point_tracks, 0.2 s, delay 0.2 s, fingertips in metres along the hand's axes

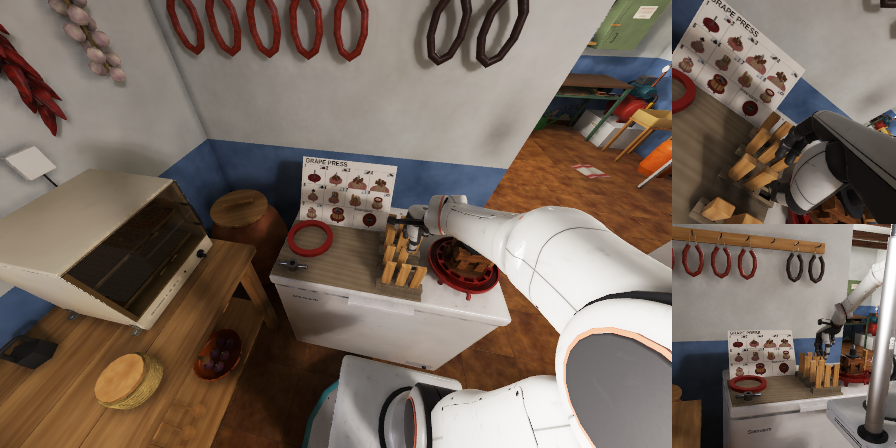R 252 59 764, 1 69 73, 21 -71 67, 38, tips 21 37 176, 34 96 178, 9 96 177, -14 57 93, -30 56 85. Base. Head 12 46. Camera 1636, 0 -69 -72
0: (418.0, 215.3, 0.677)
1: (409.1, 247.1, 0.745)
2: (408.9, 234.0, 0.784)
3 thumb: (0.021, 0.037, 0.176)
4 index: (0.034, 0.096, 0.178)
5 middle: (0.009, 0.096, 0.177)
6 ring: (-0.014, 0.057, 0.093)
7 little: (-0.030, 0.056, 0.085)
base: (0.000, 0.000, 0.000)
head: (0.205, 0.806)

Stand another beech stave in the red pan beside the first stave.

0: (416.8, 216.8, 0.682)
1: (407.7, 248.1, 0.750)
2: (407.4, 235.0, 0.789)
3 thumb: (0.021, 0.036, 0.177)
5 middle: (0.009, 0.096, 0.178)
head: (0.204, 0.806)
